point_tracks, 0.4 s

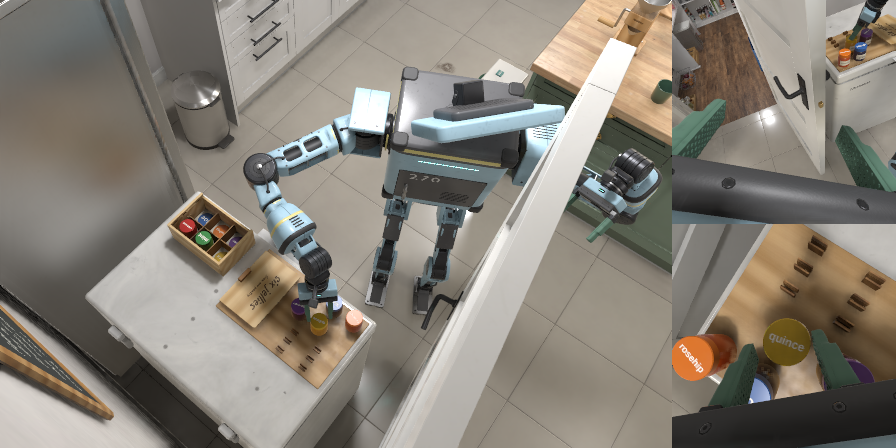R -50 275 1715, 3 80 60, -99 11 -9, 54. L 627 2 1502, -67 73 15, -42 -54 73, 110. Base. Camera 2589, 2 -48 -88
0: (316.2, 285.0, 1.643)
1: (330.6, 313.1, 1.718)
2: (306.1, 316.0, 1.712)
10: (607.5, 190.2, 1.484)
11: (556.3, 210.9, 1.550)
12: (592.1, 237.5, 1.454)
base: (0.000, 0.000, 0.000)

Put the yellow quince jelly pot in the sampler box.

0: (315.6, 288.4, 1.662)
1: (332.4, 315.5, 1.738)
2: (303.3, 319.3, 1.730)
10: (607.5, 190.3, 1.484)
11: (556.3, 210.9, 1.550)
12: (592.0, 237.6, 1.454)
